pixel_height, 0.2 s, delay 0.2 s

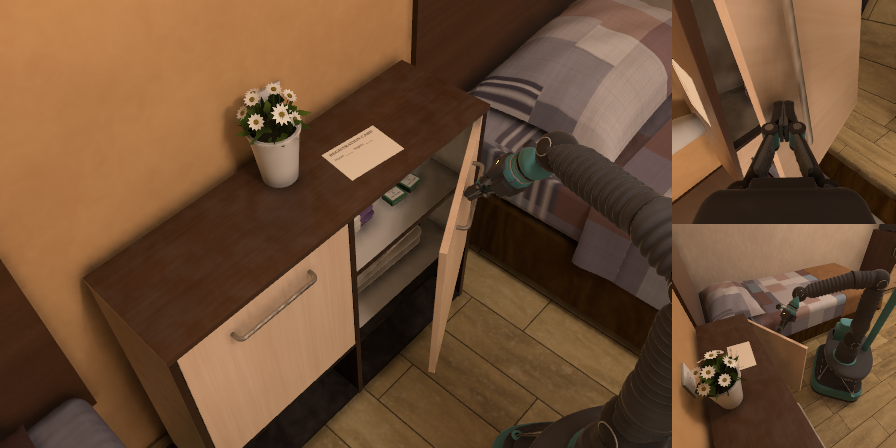R 232 1053 1010, -55 77 33, 66 64 -40, 0. Camera 1263, -4 75 66, 100 5 0

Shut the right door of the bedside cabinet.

R446185211500513501500
